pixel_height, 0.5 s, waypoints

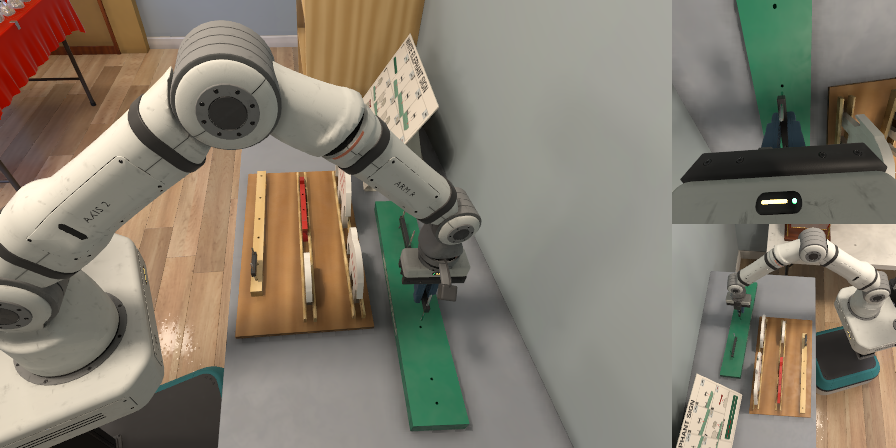R 190 644 413, 0 100 0, -100 0 -5, 9. Base. Camera 732, 2 73 68, 100 -3 0

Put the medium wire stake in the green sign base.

R421300079500500500491 B500500500
